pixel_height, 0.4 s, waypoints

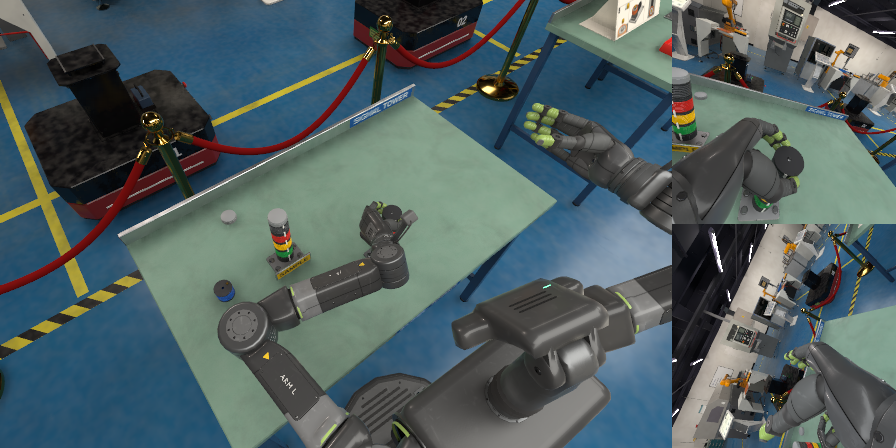R 338 408 473, -93 -7 35, 32 27 91, 96, tips 15 -12 123, 21 106 124, 4 106 125, -13 107 122, -28 104 102. L 147 766 546, 54 56 63, 76 -2 -64, 43, tips 15 -18 124, 24 -76 126, 7 -76 126, -10 -43 56, -22 -41 51. Base. Camera 970, 1 83 56, 100 -1 0

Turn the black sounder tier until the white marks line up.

R539124562500500500500 L390215204499464500485t501477494i499512498m499514497r500500500l501501501 B500500500
